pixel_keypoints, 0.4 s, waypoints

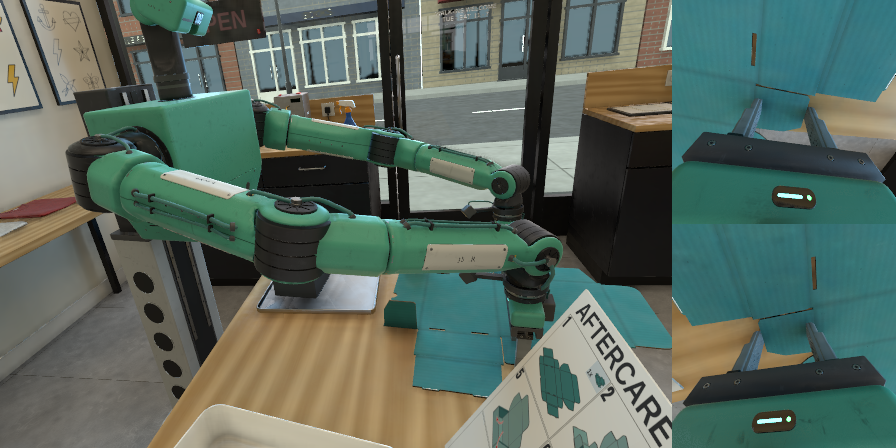R 329 223 711, 12 89 43, 29 -45 85, 60. L 420 98 986, 10 94 33, 29 -34 89, 60. Base. Camera 525, -11 -92 -38

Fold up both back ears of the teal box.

R686577496683681503679638496 L670476480666537476669555481
